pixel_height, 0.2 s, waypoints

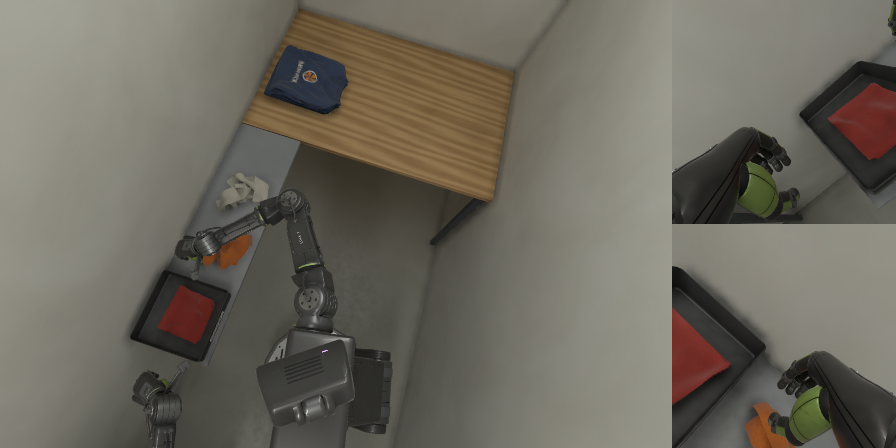R -424 1305 349, 0 100 0, -98 0 18, 32, tips 15 24 124, 21 70 125, 4 70 125, -13 71 122, -27 73 109. L -441 1230 -58, 0 100 0, 92 0 -40, 30, tips 15 -24 124, 21 -69 125, 4 -69 125, -13 -70 121, -28 -72 109. Base. Camera 1412, 7 93 35, 100 -7 0

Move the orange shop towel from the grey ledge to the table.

R193258094500499500501t500500500i500500500m500500500r500500500l500500500 L160380182500500500501t500500500i500500500m500500500r500500500l500500500 B500500500
